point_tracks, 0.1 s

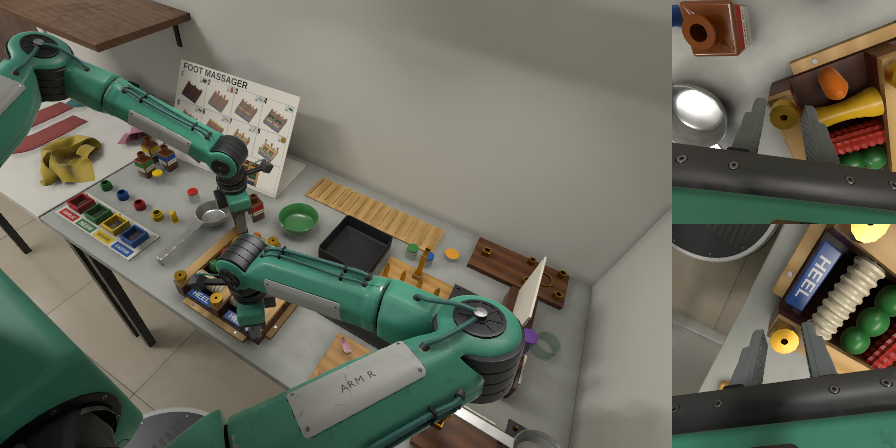R -167 204 773, -7 69 72, -18 -72 67, 35. L -248 -4 962, -7 68 73, 46 67 -59, 36. Base. Camera 780, 6 -68 -73
0: (248.8, 289.6, 0.686)
1: (254.9, 334.3, 0.755)
2: (253.9, 310.2, 0.791)
10: (232.3, 186.1, 0.875)
11: (241.9, 228.6, 0.946)
12: (235.3, 214.2, 0.978)
base: (0.000, 0.000, 0.000)

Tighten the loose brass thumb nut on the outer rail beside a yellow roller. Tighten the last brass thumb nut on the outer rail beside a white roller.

0: (248.0, 289.5, 0.686)
1: (261.8, 331.3, 0.760)
2: (246.8, 312.6, 0.786)
10: (232.0, 186.2, 0.874)
11: (246.8, 225.8, 0.953)
12: (230.3, 216.7, 0.971)
